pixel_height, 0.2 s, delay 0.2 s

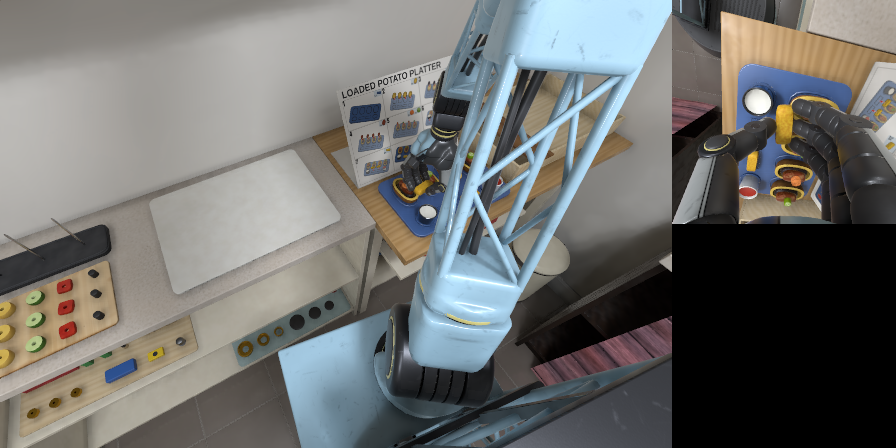R 249 648 590, 0 100 0, -60 -1 80, 19, tips 0 -22 175, 30 19 177, 0 21 178, -30 19 177. Camera 761, 0 82 57, 100 0 0

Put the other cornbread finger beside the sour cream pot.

R452186107500516500485t500505498i500499500m500495498r500497499
